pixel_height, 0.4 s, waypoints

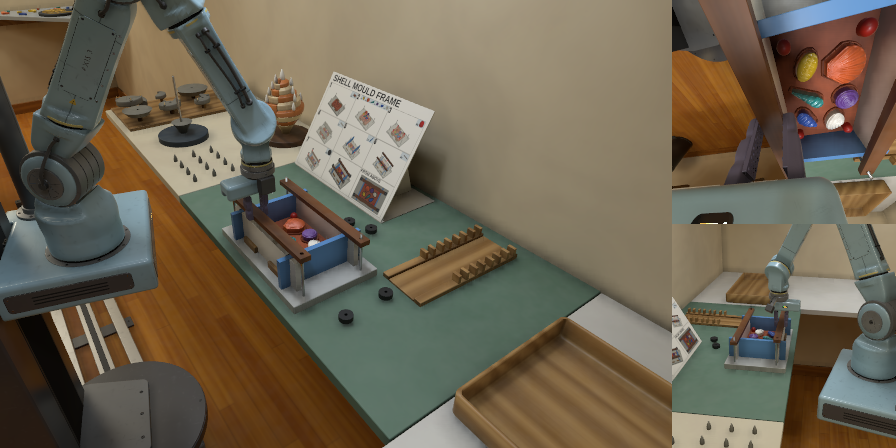R -159 531 870, 0 100 0, 81 0 59, 23. Base. Camera 657, 0 55 84, 100 0 0

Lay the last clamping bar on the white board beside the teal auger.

R261211121500500500477 B500500500
